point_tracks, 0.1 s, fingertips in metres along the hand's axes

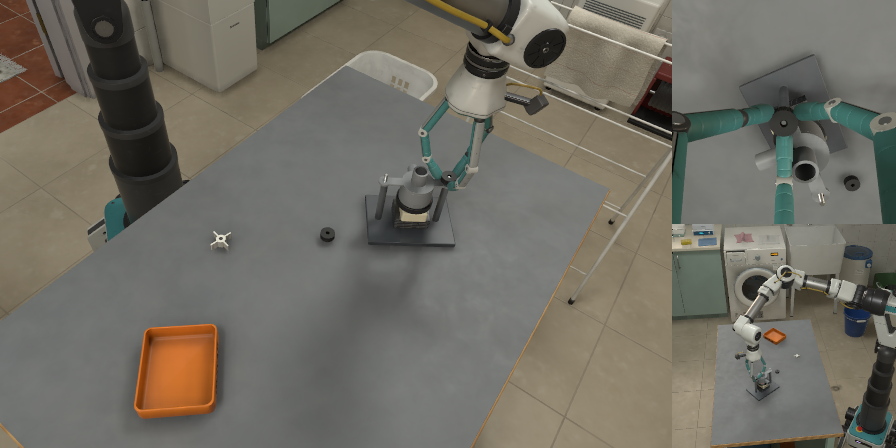R 183 -77 851, -7 64 76, -79 43 -44, 20, tips 0 -16 199, 14 8 200, -14 8 199. Base. Camera 706, 7 -64 -76
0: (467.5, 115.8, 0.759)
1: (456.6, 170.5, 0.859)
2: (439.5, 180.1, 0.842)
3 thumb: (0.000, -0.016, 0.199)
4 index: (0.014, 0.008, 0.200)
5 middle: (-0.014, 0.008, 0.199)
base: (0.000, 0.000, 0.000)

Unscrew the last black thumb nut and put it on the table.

0: (467.7, 115.4, 0.760)
1: (449.3, 169.9, 0.859)
2: (447.4, 180.1, 0.843)
3 thumb: (0.000, -0.008, 0.197)
4 index: (0.001, -0.001, 0.195)
5 middle: (-0.001, 0.002, 0.194)
